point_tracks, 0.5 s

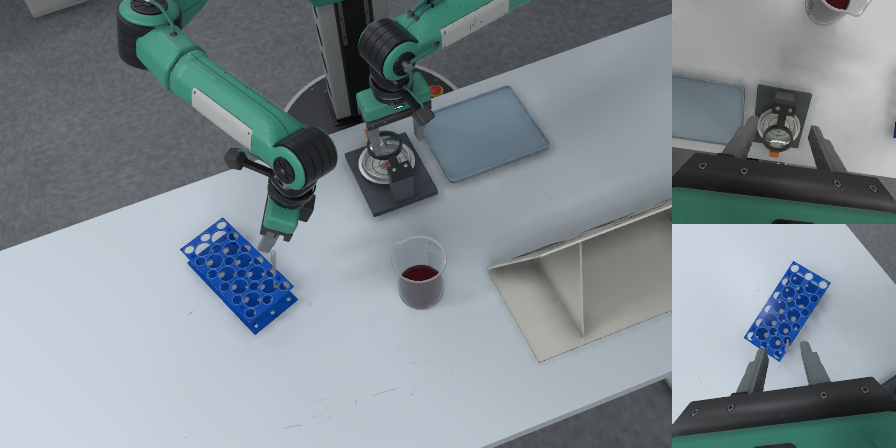R -109 13 1277, -31 50 81, 11 -82 56, 42. L 105 -143 1354, 13 56 82, -94 34 -9, 66. Camera 1962, -12 -57 -82
0: (286.9, 191.0, 1.180)
1: (264.0, 247.3, 1.259)
2: (270.1, 215.3, 1.294)
10: (391.9, 89.7, 1.256)
11: (373.1, 147.2, 1.350)
12: (420.0, 130.5, 1.358)

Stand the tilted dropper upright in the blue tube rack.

done
